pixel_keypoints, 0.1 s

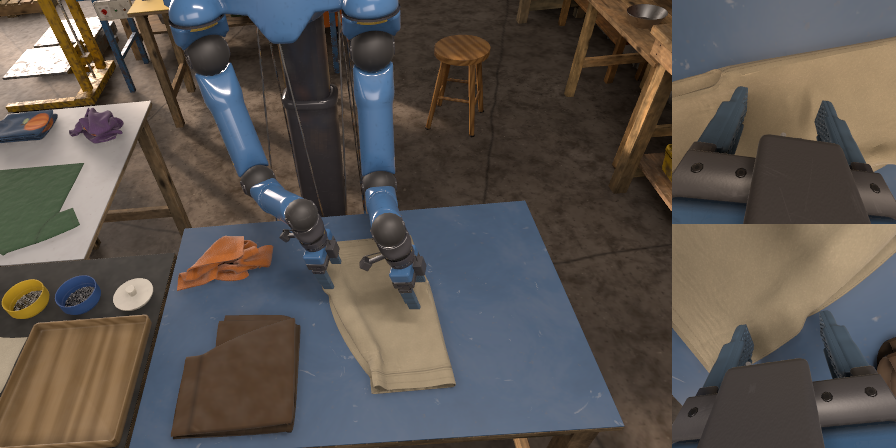R -11 126 1299, 31 66 69, -24 75 -62, 70. L 199 166 1231, 38 69 62, -26 72 -64, 72. Base. Camera 1911, -8 -70 -71

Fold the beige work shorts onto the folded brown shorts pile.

R481530498500553499492595498 L565553500576621500582577500 B500500500
